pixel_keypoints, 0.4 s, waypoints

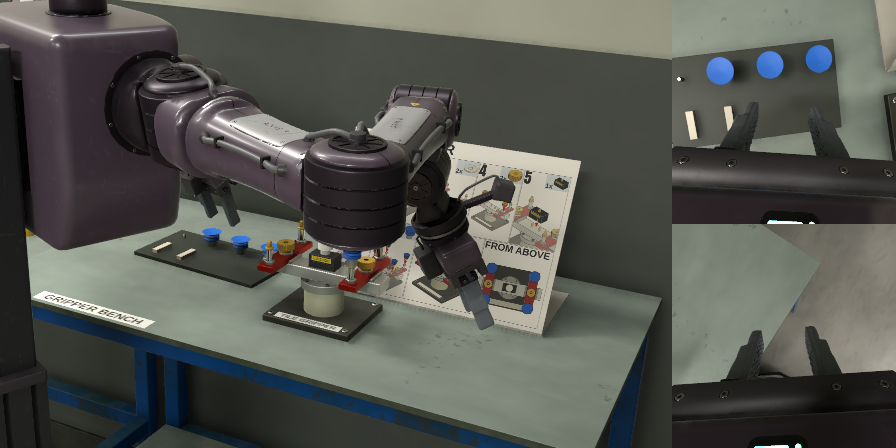R 183 111 1248, 39 83 40, 19 35 -92, 43. L -210 -18 1772, 24 77 59, 73 25 -63, 52. Base. Camera 714, 3 -94 -35

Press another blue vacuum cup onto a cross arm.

R608512501631611500647642500 L358409556391487559359475554
